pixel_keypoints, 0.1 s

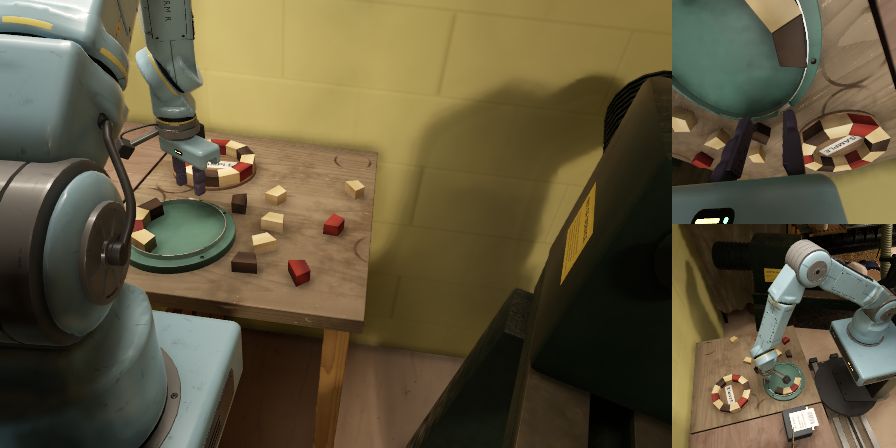R -266 -78 839, -8 81 58, -81 -39 44, 35. Camera 513, 8 -81 -58

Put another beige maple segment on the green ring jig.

R371330525387433523366418523
